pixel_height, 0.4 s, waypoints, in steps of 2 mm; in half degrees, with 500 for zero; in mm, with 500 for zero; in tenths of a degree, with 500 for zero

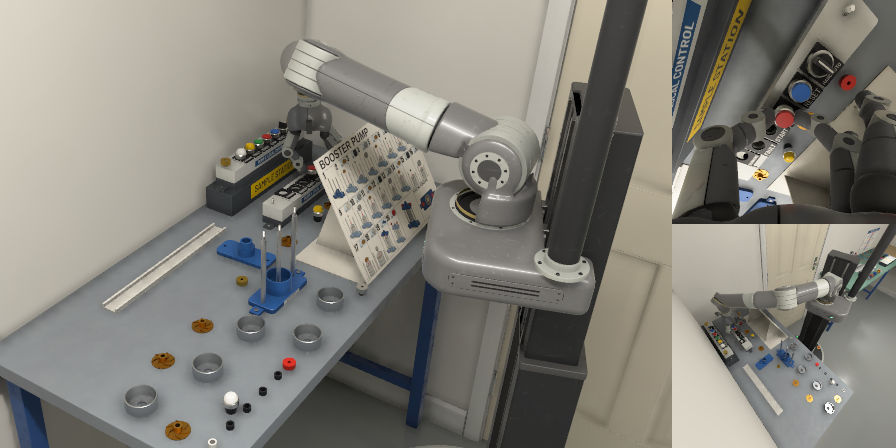R -10 960 1820, 7 100 -1, 100 -7 1, 21, tips 0 -23 175, 30 95 176, 0 21 177, -30 96 176. Base. Camera 1903, 3 53 85, 100 -6 0

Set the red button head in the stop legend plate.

R310168467500500500485t500511496i500499500m500482493r500500500 B500500500
